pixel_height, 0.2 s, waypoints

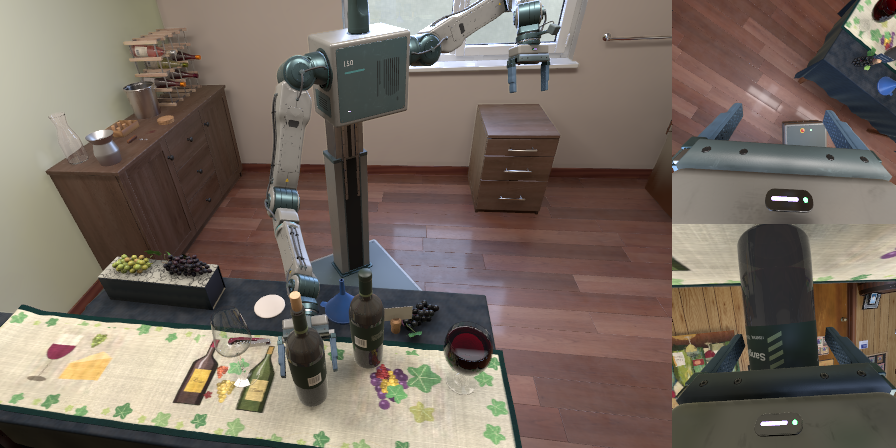R -120 814 554, 9 32 -94, 100 0 9, 110. L 566 422 1239, 3 90 -43, -94 -12 -33, 110. Camera 923, -4 59 81, 100 7 0

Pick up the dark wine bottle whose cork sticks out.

R308368109499501500460 L528087502500500500500
